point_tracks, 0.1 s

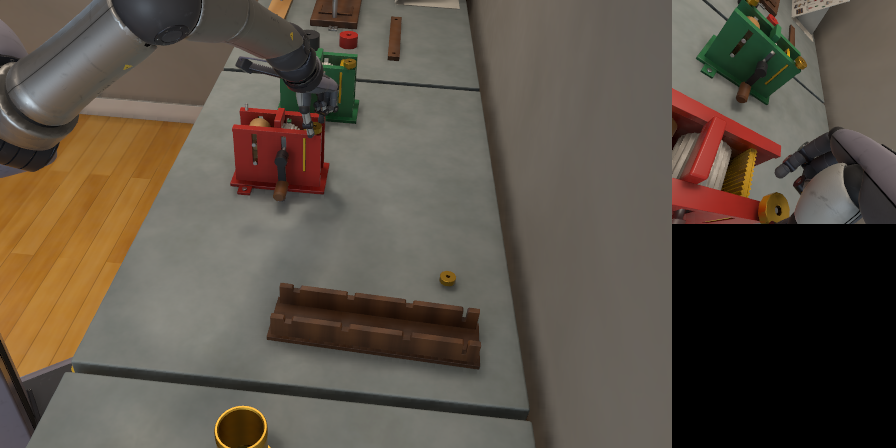R -38 -178 1127, -4 78 63, 55 -51 66, 26, tips 0 10 103, 12 60 105, 6 36 62, -8 34 55. Base. Camera 1515, 4 -77 -64
0: (314.6, 56.8, 1.052)
1: (306.0, 126.7, 1.112)
2: (320.9, 116.0, 1.142)
3: (0.000, 0.010, 0.103)
4: (0.012, 0.060, 0.105)
5: (0.006, 0.036, 0.062)
6: (-0.008, 0.034, 0.055)
base: (0.000, 0.000, 0.000)

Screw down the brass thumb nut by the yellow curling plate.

0: (310.7, 61.6, 1.032)
1: (303.7, 131.2, 1.096)
2: (316.0, 122.3, 1.120)
3: (0.016, 0.020, 0.104)
4: (0.012, 0.060, 0.106)
base: (0.000, 0.000, 0.002)
